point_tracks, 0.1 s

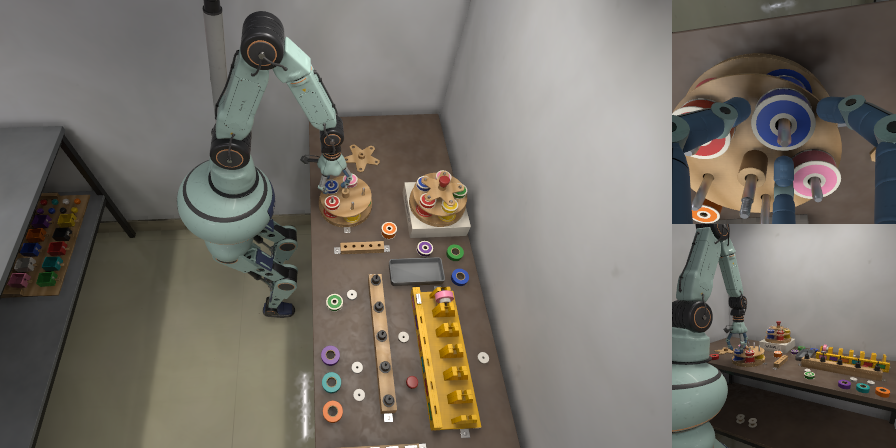R -14 -140 1526, 0 55 84, 57 -69 45, 58, tips 0 -37 146, 32 18 146, -32 18 146. Base. Camera 1290, 0 -54 -84
0: (330.9, 159.5, 1.425)
1: (324.6, 190.0, 1.508)
2: (337.5, 175.3, 1.543)
3: (0.000, -0.037, 0.146)
4: (0.032, 0.018, 0.146)
5: (-0.032, 0.018, 0.146)
base: (0.000, 0.000, 0.000)

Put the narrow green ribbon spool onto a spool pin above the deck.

0: (330.8, 153.7, 1.397)
1: (324.3, 185.2, 1.480)
2: (337.6, 170.3, 1.516)
3: (0.000, -0.038, 0.146)
4: (0.033, 0.018, 0.146)
5: (-0.033, 0.019, 0.146)
